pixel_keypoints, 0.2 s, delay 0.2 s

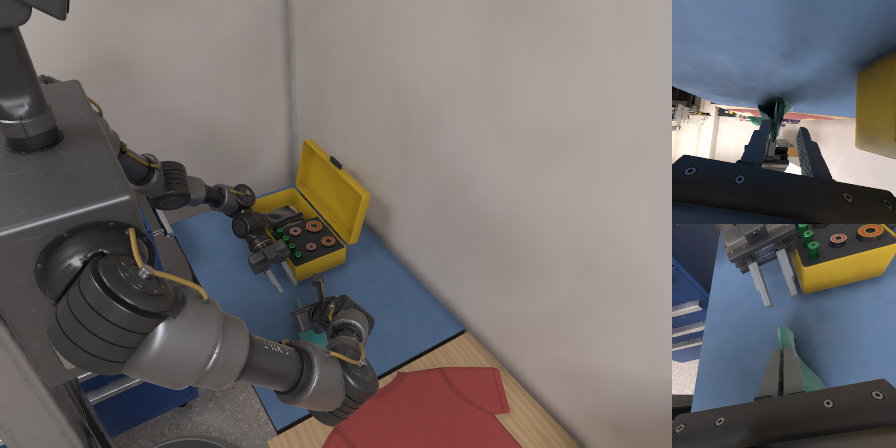R -85 227 1264, -39 10 91, 86 -31 40, 2. L -136 170 1349, 55 80 -24, 82 -45 37, 34. Base. Camera 1072, 3 -76 -65

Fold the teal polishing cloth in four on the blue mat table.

R482634499464630500468627497 L431538501460585501444598499 B500500500
